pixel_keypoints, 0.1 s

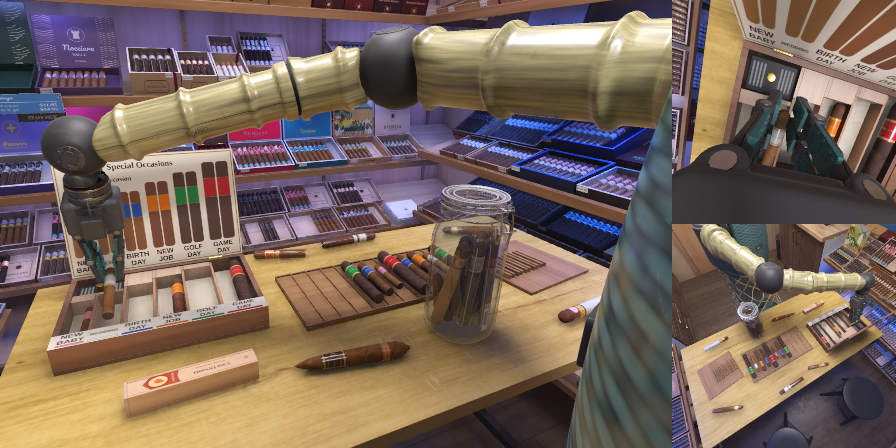R -403 73 733, -11 81 58, 92 -13 36, 18. Base. Camera 1189, 1 -93 -36

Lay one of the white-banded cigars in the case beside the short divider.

R262491508267575508287570506 B500500500
